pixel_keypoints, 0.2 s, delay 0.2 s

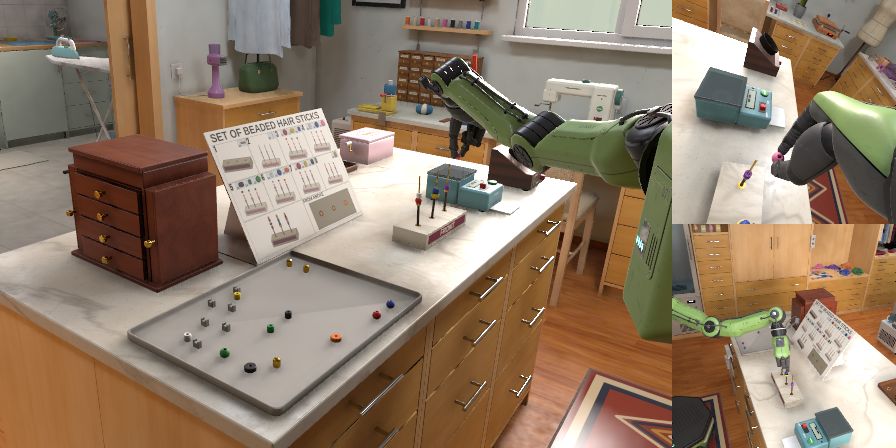R 300 -175 1460, -14 86 48, 81 -18 55, 3, tips 15 34 125, 15 60 126, 7 44 68, -10 41 60. Base. Camera 551, 4 -93 -36

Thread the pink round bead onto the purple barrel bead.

R627326514613396513616395511t500504499i500496499m500500500r500500500 B500500500
